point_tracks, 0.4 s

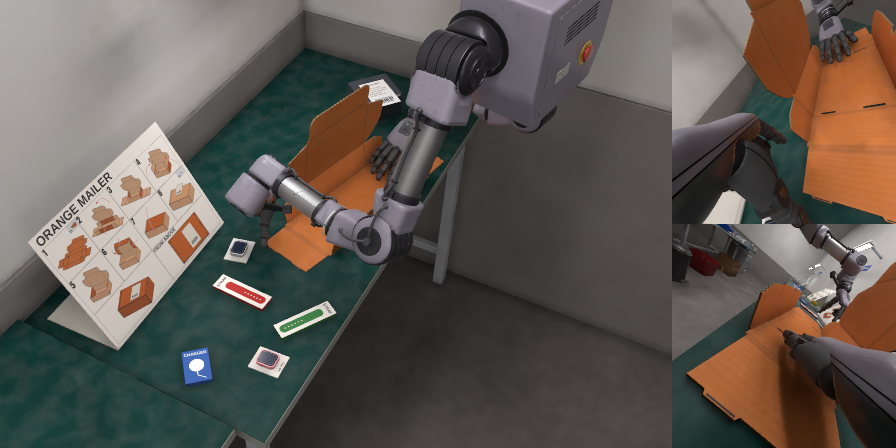R 180 -145 2066, -13 79 60, -59 42 -68, 30, tips 55 104 74, 30 143 97, 5 154 100, -20 144 97, -44 122 86. L -163 -1 1800, 1 68 73, -5 73 -68, 70, tips 15 12 123, 25 -101 126, 5 -44 75, -11 -40 66, -27 -38 60. Base. Camera 2112, 0 -70 -71
0: (409.6, 131.2, 1.995)
1: (406.3, 166.1, 2.084)
2: (396.4, 173.0, 2.049)
3: (0.055, 0.104, 0.074)
4: (0.030, 0.143, 0.097)
5: (0.005, 0.154, 0.100)
6: (-0.020, 0.144, 0.097)
7: (-0.044, 0.122, 0.086)
10: (262.2, 186.1, 1.713)
11: (263.8, 236.8, 1.769)
12: (268.3, 209.1, 1.831)
13: (0.015, 0.012, 0.123)
14: (0.025, -0.101, 0.126)
15: (0.005, -0.044, 0.075)
16: (-0.011, -0.040, 0.066)
17: (-0.027, -0.038, 0.060)
base: (0.000, 0.000, 0.000)

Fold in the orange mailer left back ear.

0: (406.7, 137.4, 1.996)
1: (405.4, 170.9, 2.086)
2: (398.0, 176.8, 2.065)
4: (0.028, 0.136, 0.104)
5: (0.004, 0.125, 0.124)
6: (-0.020, 0.142, 0.099)
7: (-0.045, 0.122, 0.086)
10: (279.8, 182.0, 1.718)
11: (281.3, 234.1, 1.768)
12: (283.2, 208.0, 1.833)
13: (0.016, 0.012, 0.123)
14: (0.026, -0.105, 0.124)
17: (-0.027, -0.038, 0.059)
